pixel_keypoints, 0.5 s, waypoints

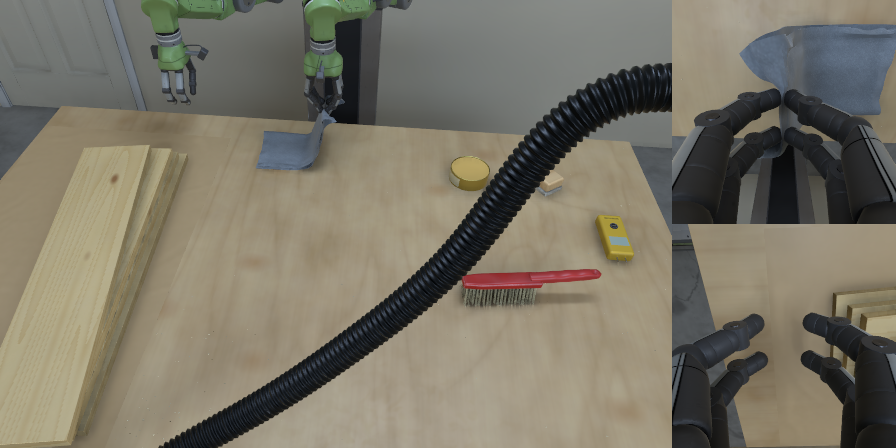R -404 -341 1397, 1 70 72, -11 71 -69, 31, tips 19 -23 147, 18 23 146, -18 23 147, -18 -23 147. L -30 -306 1345, 1 69 72, -100 -7 7, 0, tips 18 7 147, 18 -9 148, -18 -8 147, -18 8 147. Camera 1784, 0 -69 -72

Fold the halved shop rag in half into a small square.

R337244500t500501500i500500500m500499500r500501500 L476265510t500474484i500538474m500537475r500464476
